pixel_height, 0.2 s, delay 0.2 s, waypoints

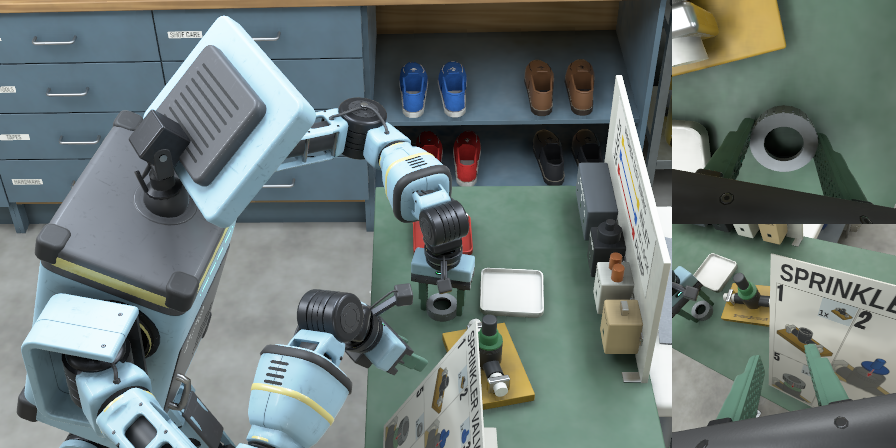R 45 1242 1144, 54 77 35, 53 1 -85, 42. L 123 1487 1489, -1 100 0, -96 -1 27, 58. Base. Camera 1501, -3 65 76, 100 5 0

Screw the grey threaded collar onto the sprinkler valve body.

R408352258 L442289064500500500490 B500500500
